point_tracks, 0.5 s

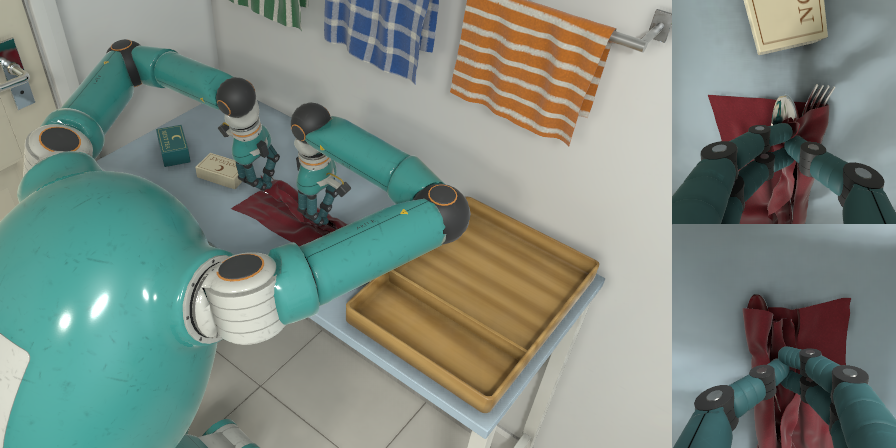R -30 -18 1371, 6 68 73, -66 58 -48, 0, tips 0 -4 145, 12 3 146, -12 4 147. L -154 -90 1437, 13 61 78, 64 -65 40, 0, tips 0 9 144, 12 -1 145, -12 2 145. Base. Camera 966, 1 -73 -68
0: (315.4, 169.9, 1.283)
1: (323.6, 211.0, 1.376)
2: (317.0, 216.7, 1.366)
3: (0.000, -0.004, 0.145)
4: (0.012, 0.003, 0.146)
5: (-0.012, 0.004, 0.147)
10: (249.3, 140.1, 1.343)
11: (265.5, 177.3, 1.441)
12: (258.9, 183.3, 1.433)
13: (0.000, 0.009, 0.144)
14: (0.012, -0.001, 0.145)
15: (-0.012, 0.002, 0.145)
base: (0.000, 0.000, 0.000)

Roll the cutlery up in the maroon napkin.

0: (315.7, 168.9, 1.283)
1: (325.2, 208.9, 1.378)
2: (314.7, 217.8, 1.362)
3: (0.000, -0.018, 0.145)
4: (0.012, 0.017, 0.146)
5: (-0.012, 0.017, 0.147)
10: (251.2, 136.6, 1.343)
11: (266.7, 174.7, 1.440)
12: (260.2, 180.5, 1.432)
13: (0.000, 0.004, 0.142)
14: (0.012, 0.002, 0.144)
15: (-0.012, 0.005, 0.144)
